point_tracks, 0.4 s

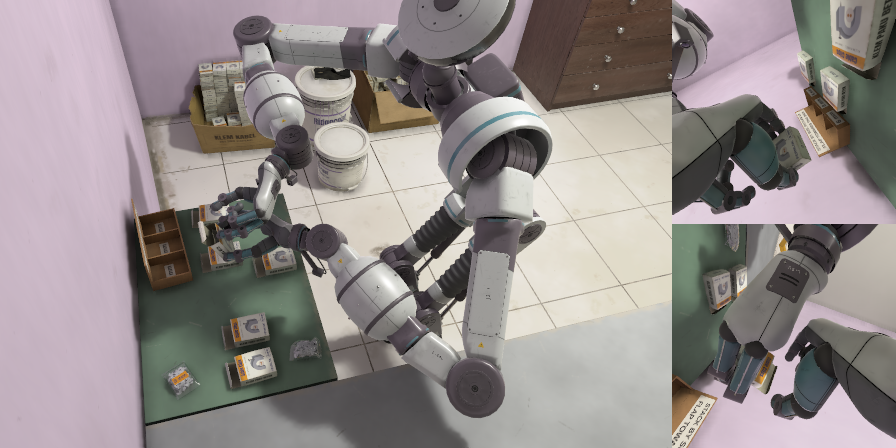R -267 -9 1325, -93 37 -1, 29 70 -66, 43, tips 19 14 150, 21 102 151, 8 54 93. L -261 45 1380, -94 32 -10, 30 71 -63, 62, tips 21 -17 153, 30 -99 154, 6 -99 154. Base. Camera 2036, 3 -67 -74
0: (267.8, 199.7, 1.326)
1: (217.5, 209.6, 1.345)
2: (221.8, 228.6, 1.304)
3: (0.019, 0.014, 0.150)
4: (0.021, 0.102, 0.151)
5: (0.008, 0.054, 0.093)
10: (274.1, 225.8, 1.391)
11: (229.9, 254.4, 1.354)
12: (223.5, 229.4, 1.406)
13: (0.021, -0.017, 0.153)
14: (0.030, -0.099, 0.154)
15: (0.006, -0.099, 0.154)
base: (0.000, 0.000, 0.000)

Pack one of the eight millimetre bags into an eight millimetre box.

0: (268.7, 181.4, 1.335)
1: (218.7, 191.4, 1.354)
2: (222.9, 209.6, 1.313)
3: (0.019, 0.015, 0.150)
10: (274.2, 225.6, 1.391)
11: (229.4, 251.8, 1.358)
12: (224.2, 231.3, 1.401)
13: (0.022, -0.029, 0.151)
14: (0.030, -0.090, 0.154)
15: (0.006, -0.095, 0.154)
